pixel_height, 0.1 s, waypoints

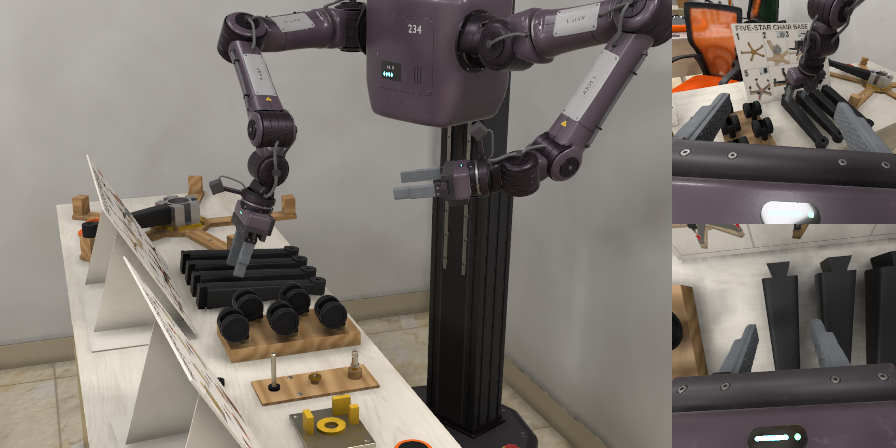R -201 652 1737, -32 94 -10, -31 0 95, 55. L 123 455 1626, -97 14 17, 17 2 98, 110. Base. Camera 735, 0 31 95, 100 0 0

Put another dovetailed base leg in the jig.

R233270071499501499500 L403184279500500500500 B500500500
